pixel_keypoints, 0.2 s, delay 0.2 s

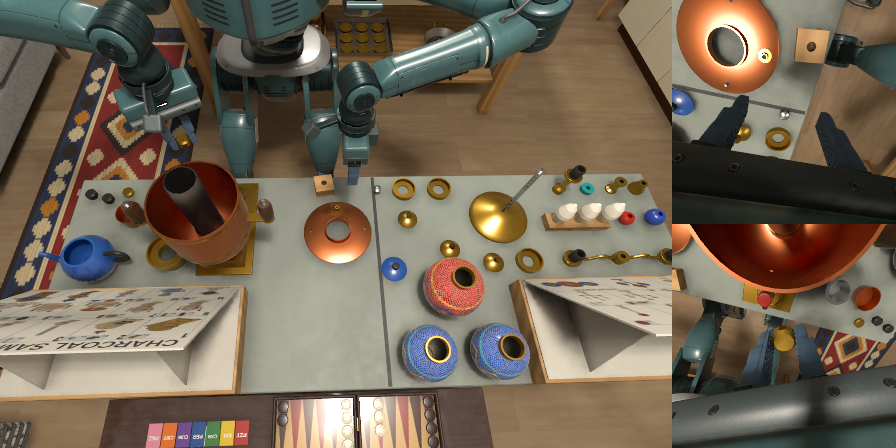R -279 -155 641, -3 42 91, -87 44 -23, 24. L 34 -129 761, -1 44 90, -3 -90 44, 73. Base. Camera 770, 2 -44 -90

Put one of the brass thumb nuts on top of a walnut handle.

R364312397392388412382397417 L518352500 B500500500
